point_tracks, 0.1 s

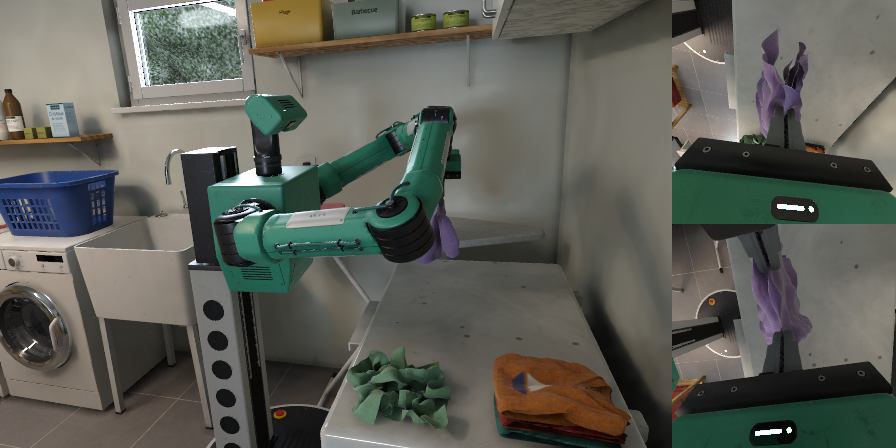R 262 -59 1178, 13 85 52, 97 0 -24, 3. L 283 -82 1271, 0 100 1, 97 0 -24, 3. Base. Camera 551, -6 -96 -26
0: (436.3, 157.1, 1.116)
1: (432.6, 200.2, 1.181)
2: (441.6, 200.1, 1.176)
10: (437.4, 150.1, 1.269)
11: (441.5, 193.5, 1.268)
12: (433.2, 193.6, 1.273)
base: (0.000, 0.000, 0.000)

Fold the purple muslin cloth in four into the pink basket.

0: (437.4, 157.5, 1.116)
1: (433.5, 200.5, 1.181)
2: (442.5, 200.4, 1.175)
10: (438.0, 150.4, 1.270)
11: (441.9, 193.8, 1.269)
12: (433.8, 193.8, 1.274)
